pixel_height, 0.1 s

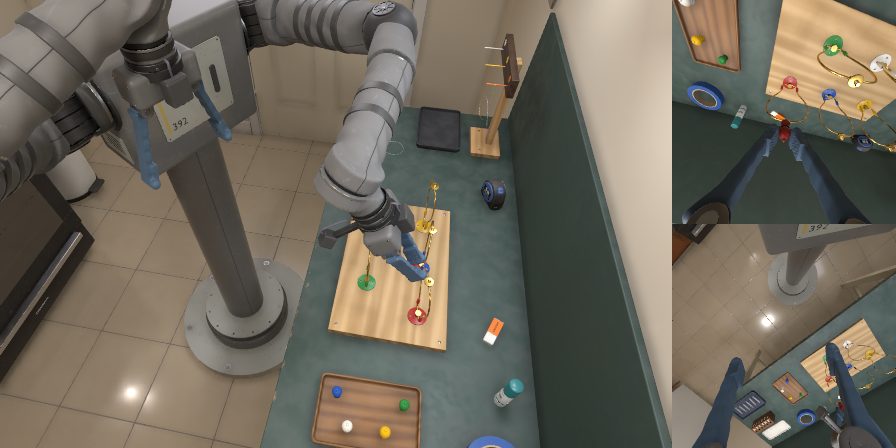R -229 452 487, 0 100 0, 65 0 76, 124. L 143 638 398, 50 86 -4, 6 1 100, 18. Camera 863, 0 79 61, 100 0 0

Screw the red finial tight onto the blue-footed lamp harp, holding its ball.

R188153411500500500500 L426237233502476500482
